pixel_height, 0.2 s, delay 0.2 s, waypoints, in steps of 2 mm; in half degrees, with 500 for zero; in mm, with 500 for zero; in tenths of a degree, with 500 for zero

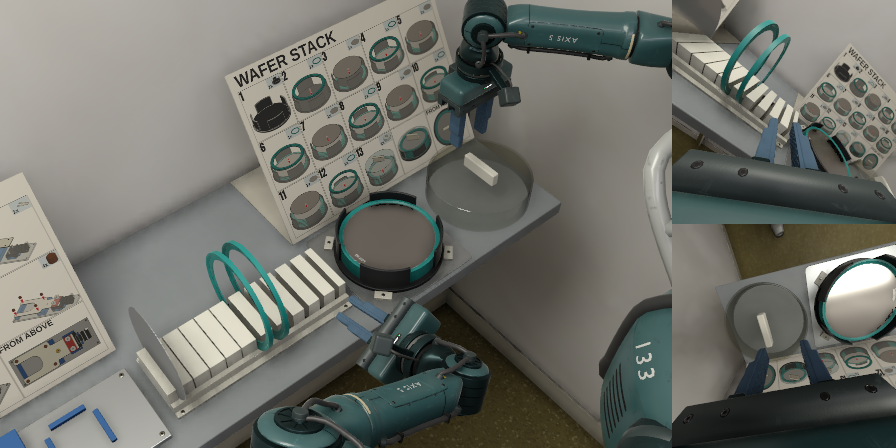R 193 879 986, -1 100 0, -78 -1 -62, 44. L 1 941 679, -65 25 72, 60 -42 68, 18. Base. Camera 1920, -2 74 67, 100 2 0

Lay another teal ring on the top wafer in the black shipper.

R468131521 L321329491486511531500 B500499500
